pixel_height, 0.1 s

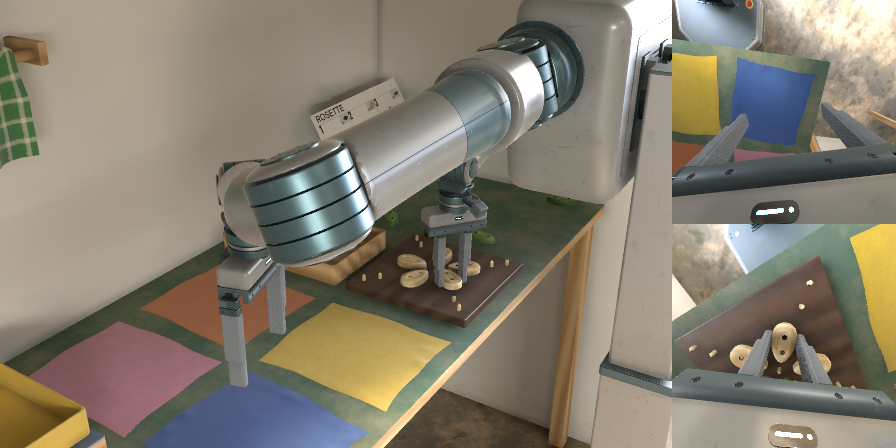R 226 847 1511, 0 100 0, -95 0 -32, 42. L -128 668 989, 0 100 0, -33 0 -94, 128. Base. Camera 890, -1 43 90, 100 2 0

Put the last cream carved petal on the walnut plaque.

R450280036500500500490 L258349222 B500500500
